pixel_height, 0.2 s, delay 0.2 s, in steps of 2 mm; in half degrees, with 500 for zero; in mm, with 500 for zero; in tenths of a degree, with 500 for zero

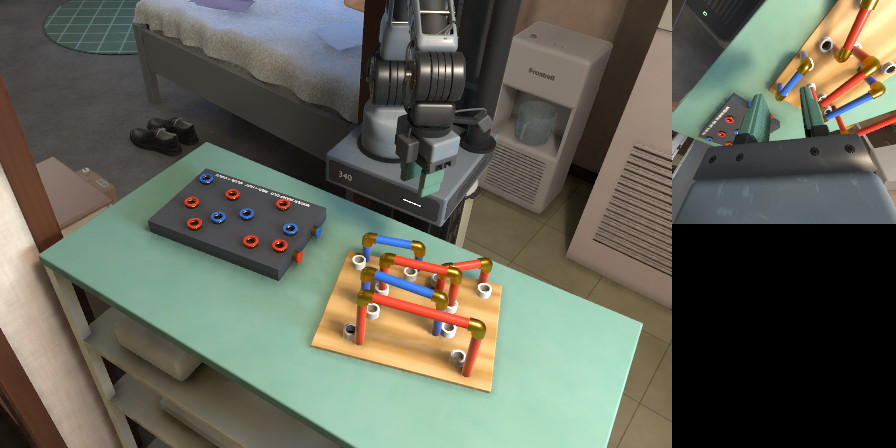R 156 580 775, -1 100 1, 51 1 -86, 38. Base. Camera 1623, 2 66 75, 100 -3 0

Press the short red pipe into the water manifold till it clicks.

R456224496499524499500 B500500500
